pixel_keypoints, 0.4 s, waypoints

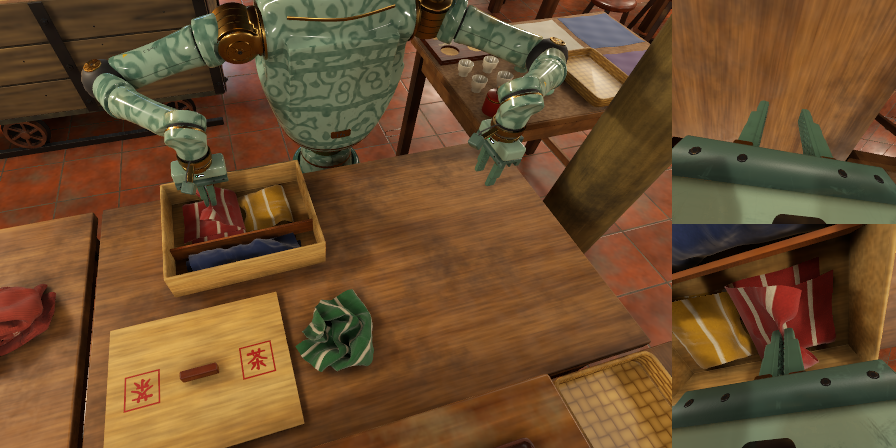R -301 -57 945, -2 61 79, -96 21 -19, 4. L 357 -121 943, -3 61 79, -28 -77 58, 40. Base. Camera 813, 3 -60 -80

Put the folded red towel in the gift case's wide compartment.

R355419510372471508365473510 L666365500
